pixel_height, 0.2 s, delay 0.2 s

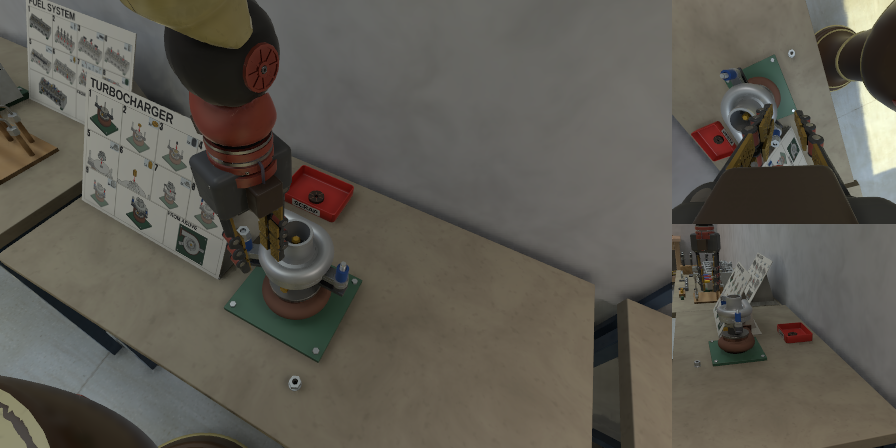R -74 404 270, 0 100 1, -74 1 -68, 34. Base. Camera 672, 7 78 63, 100 -9 0

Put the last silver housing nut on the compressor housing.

R281317211498437499500 B500500500
